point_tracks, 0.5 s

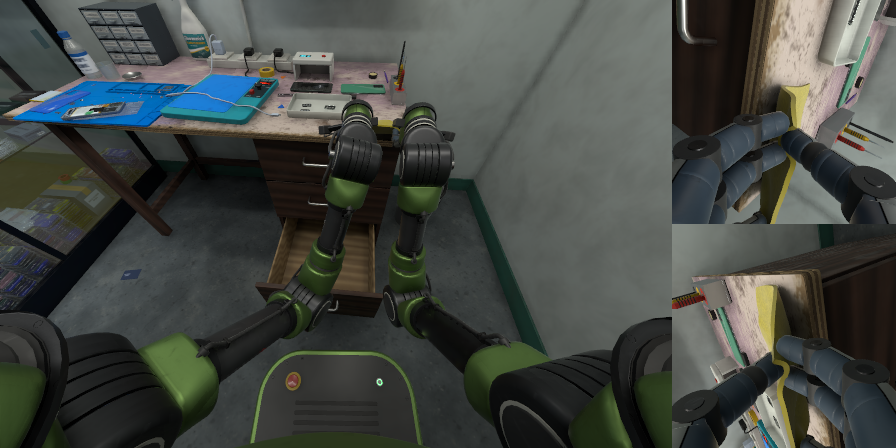R 168 -242 577, 2 -33 94, -17 93 33, 0, tips 0 -6 146, 12 4 148, -12 5 147. L 64 -250 583, 15 -32 94, -7 -95 -31, 0, tips 0 7 146, 12 -5 147, -12 -4 148. Base. Head 1 52. Camera 995, 0 -62 -79
0: (415.3, 125.3, 0.463)
1: (401.3, 124.9, 0.573)
2: (399.3, 133.2, 0.580)
3: (0.000, -0.006, 0.146)
4: (0.012, 0.004, 0.148)
5: (-0.012, 0.005, 0.147)
10: (356.7, 122.4, 0.471)
11: (359.4, 122.9, 0.580)
12: (359.7, 131.2, 0.586)
13: (0.000, 0.007, 0.146)
14: (0.012, -0.005, 0.147)
15: (-0.012, -0.004, 0.148)
base: (0.000, 0.000, 0.000)
head: (0.011, 0.904)

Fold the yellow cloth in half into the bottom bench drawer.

0: (413.7, 144.5, 0.464)
1: (398.5, 150.7, 0.581)
2: (396.8, 158.5, 0.584)
3: (0.000, 0.005, 0.141)
4: (0.012, -0.005, 0.144)
5: (-0.012, -0.002, 0.144)
10: (355.3, 140.9, 0.471)
11: (357.6, 148.3, 0.588)
12: (357.9, 156.1, 0.590)
13: (0.000, -0.005, 0.141)
14: (0.012, 0.002, 0.144)
15: (-0.012, 0.005, 0.143)
head: (0.012, 0.904)
